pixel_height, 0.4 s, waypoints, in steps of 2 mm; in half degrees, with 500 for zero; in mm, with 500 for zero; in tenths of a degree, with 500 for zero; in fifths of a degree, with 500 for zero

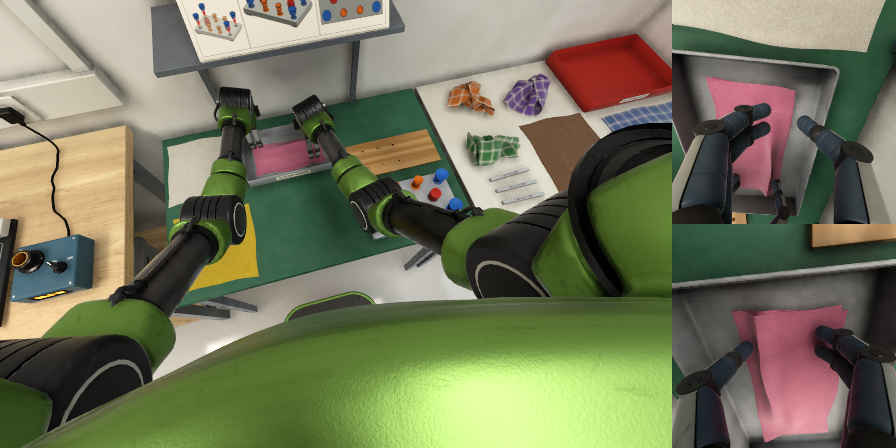R -89 808 614, 0 100 -1, 26 -2 -97, 68, tips 0 -43 146, 12 42 147, -12 42 147. L -274 766 609, 0 100 -1, -26 1 97, 28, tips 0 23 146, 12 -22 147, -12 -22 146. Base. Head -15 69. Camera 1630, 0 93 36, 100 0 0

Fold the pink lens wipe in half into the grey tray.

R310144410500500500519t500493500i500513499m500513499 L255138432500500500499t500500500i500499500m500500500
